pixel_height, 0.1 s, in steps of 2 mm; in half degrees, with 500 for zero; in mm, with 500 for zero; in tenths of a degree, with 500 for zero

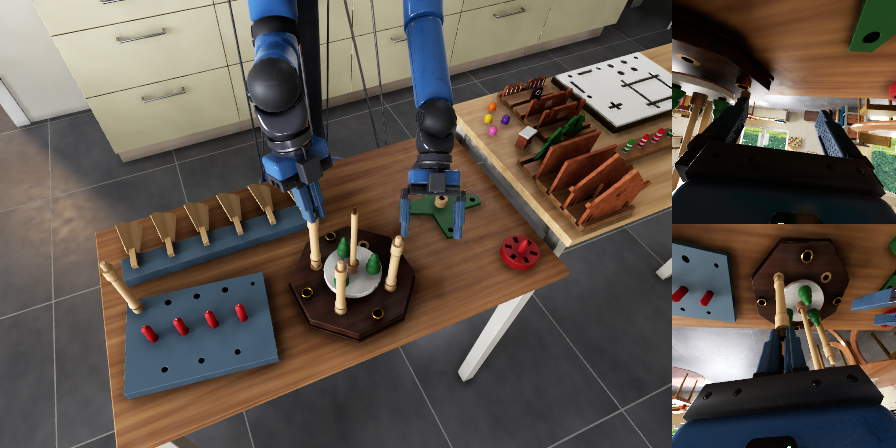R -43 584 475, 21 94 -28, 79 0 61, 9. L 184 708 523, -4 64 -77, 100 1 -5, 94. Base. Camera 1512, -1 79 61, 100 1 0

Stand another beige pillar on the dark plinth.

R312215458500500500491 L430231403 B500500500
